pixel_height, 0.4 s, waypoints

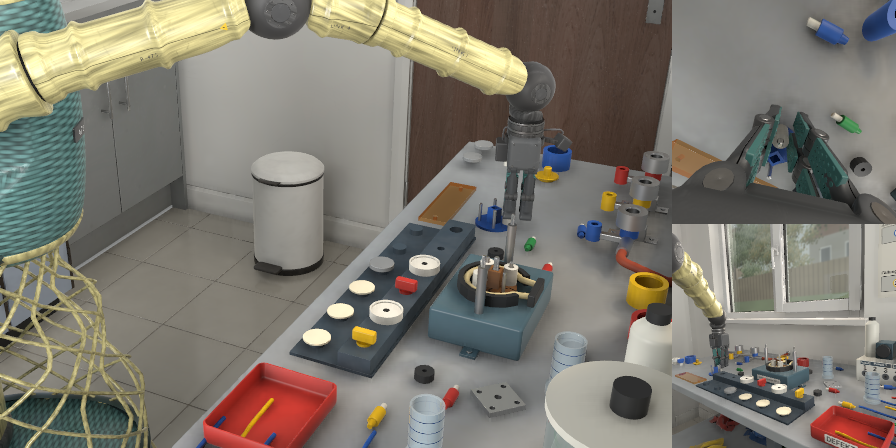R 344 707 1501, 1 100 0, -16 0 -99, 20. Camera 747, 0 45 90, 100 -1 0

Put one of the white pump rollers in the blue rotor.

R516206039500500500510
